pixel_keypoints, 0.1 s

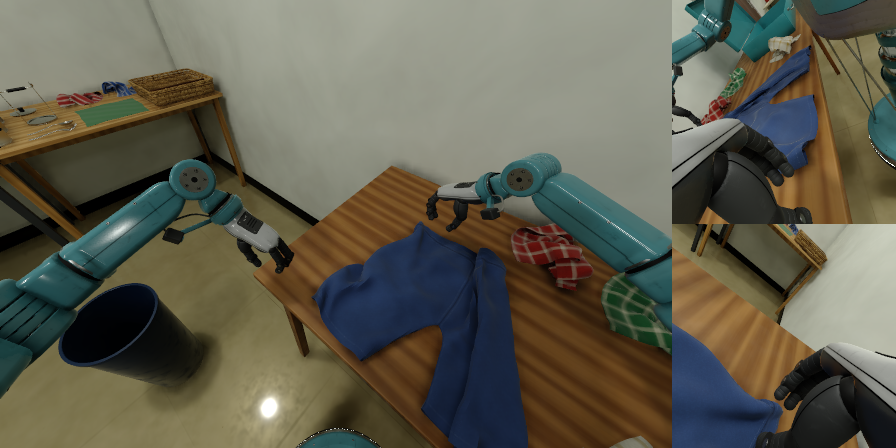R 273 -8 616, 0 70 72, -56 -59 57, 36, tips 15 21 124, 21 73 125, 4 72 125. L -149 89 522, 0 70 72, -97 -16 16, 35, tips 15 -22 124, 21 -71 125, 4 -72 125. Base. Head -6 46. Camera 552, 0 -70 -72

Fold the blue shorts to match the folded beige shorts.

R613437548608502539588482543t500500500i500500500m500500500 L437516521438564519457572517t500495500i500503500m500502500 B500500500 E501500
